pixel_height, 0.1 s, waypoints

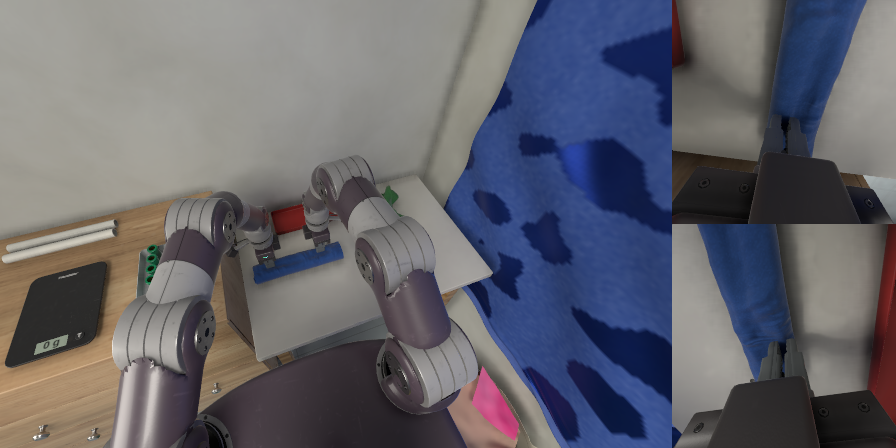R -54 789 518, 0 100 -1, -32 1 95, 8. L -212 788 458, 0 100 1, 31 1 -95, 9. Base. Head -20 52. Camera 829, 0 79 61, 100 0 0

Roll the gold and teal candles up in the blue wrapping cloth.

R319245047500501499502 L269260048500500500501 B500500500 E502500
